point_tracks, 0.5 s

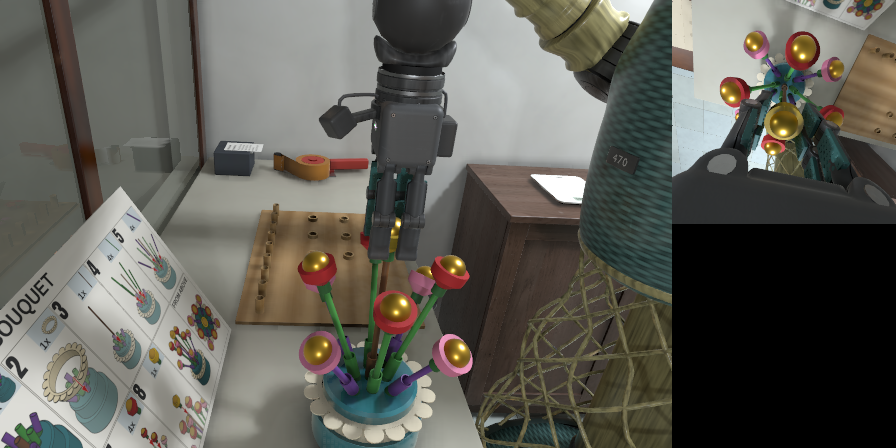R 60 9 519, -7 89 45, -3 -45 89, 41. Base. Camera 1324, 6 -89 -45
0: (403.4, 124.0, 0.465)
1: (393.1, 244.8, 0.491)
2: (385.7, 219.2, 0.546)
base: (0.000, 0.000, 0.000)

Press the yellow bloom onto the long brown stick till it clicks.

0: (402.8, 125.2, 0.466)
1: (393.6, 249.6, 0.486)
2: (384.1, 216.2, 0.555)
